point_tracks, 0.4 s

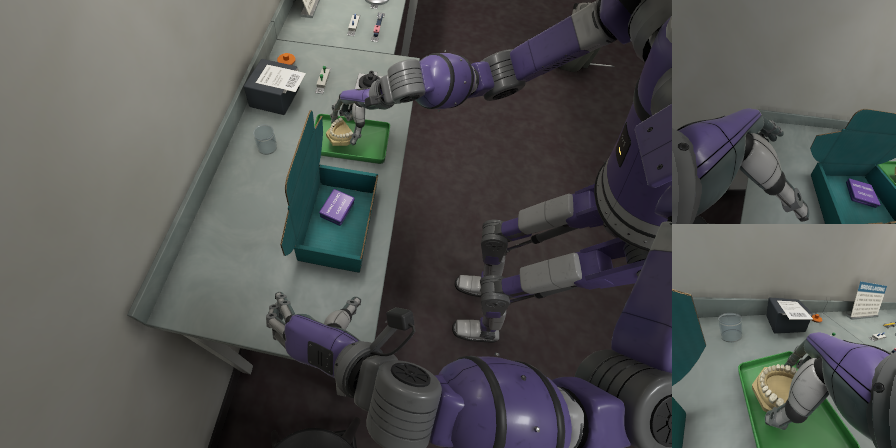R 19 -238 945, -27 63 73, -58 -71 40, 45, tips 15 5 124, 15 87 126, 6 44 68, -10 40 61. L -29 121 579, 2 -27 96, 100 2 -2, 96, tips 15 12 123, 21 -106 124, 4 -106 125, -13 -107 122. Base. Camera 765, -1 -49 -87
0: (357.7, 85.6, 0.858)
1: (350.3, 136.4, 0.932)
2: (335.1, 120.6, 0.958)
3: (0.015, 0.005, 0.124)
4: (0.015, 0.087, 0.126)
5: (0.006, 0.044, 0.068)
6: (-0.010, 0.040, 0.061)
10: (309.1, 347.1, 0.464)
11: (353.8, 302.0, 0.578)
12: (278.7, 300.4, 0.580)
13: (0.015, 0.012, 0.123)
14: (0.021, -0.106, 0.124)
15: (0.004, -0.106, 0.125)
16: (-0.013, -0.107, 0.122)
base: (0.000, 0.000, 0.000)

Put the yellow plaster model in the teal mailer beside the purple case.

0: (369.8, 88.2, 0.780)
1: (364.0, 142.5, 0.855)
2: (346.7, 131.8, 0.871)
3: (0.016, 0.025, 0.123)
4: (0.016, 0.068, 0.124)
5: (0.006, 0.044, 0.065)
6: (-0.010, 0.041, 0.058)
10: (309.3, 347.1, 0.464)
11: (354.0, 302.1, 0.578)
12: (278.8, 300.4, 0.580)
